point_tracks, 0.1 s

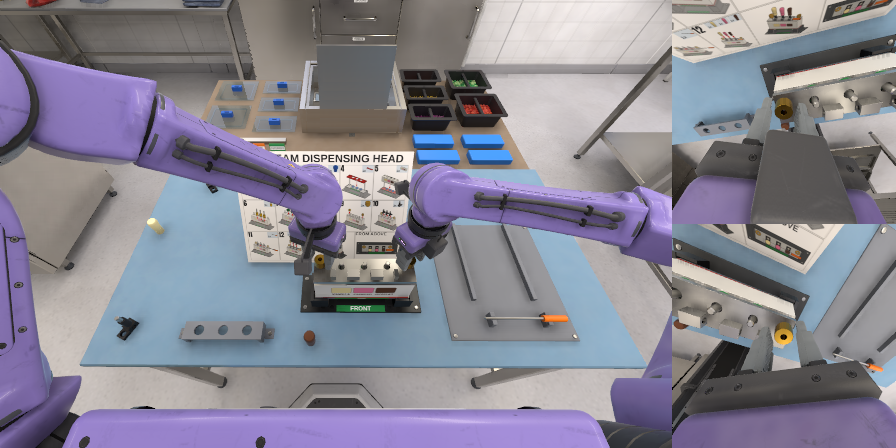R 158 73 597, 0 58 81, 85 -43 31, 34. L -34 73 597, 0 57 82, 92 32 -22, 34. Base. Head 0 55. Camera 694, 0 -58 -82
0: (424.0, 224.6, 0.500)
1: (399.4, 263.2, 0.589)
2: (419.1, 251.3, 0.606)
10: (316.1, 225.2, 0.498)
11: (330.8, 261.7, 0.591)
12: (307.5, 252.8, 0.603)
base: (0.000, 0.000, 0.000)
head: (0.001, 0.958)

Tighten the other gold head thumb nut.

0: (424.0, 225.1, 0.499)
1: (405.9, 267.8, 0.583)
2: (412.8, 247.1, 0.612)
10: (315.7, 225.2, 0.498)
11: (331.7, 255.1, 0.600)
12: (306.3, 259.3, 0.594)
head: (0.001, 0.955)
